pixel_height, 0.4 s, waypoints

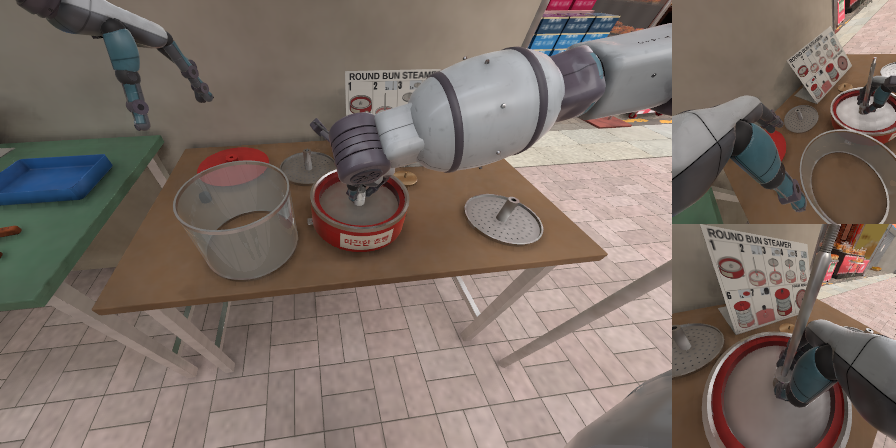R 61 394 487, -22 94 27, 76 0 64, 23, tips 21 37 153, 34 81 154, 9 80 154. L -299 179 474, 16 98 -8, -39 -1 -92, 119, tips 21 14 152, 30 -130 154, 6 -130 154. Base. Camera 493, 0 73 69, 100 0 0

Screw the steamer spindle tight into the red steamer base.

R360190100500484500503t500499500i500501500m500501500 L174104315 B500500500
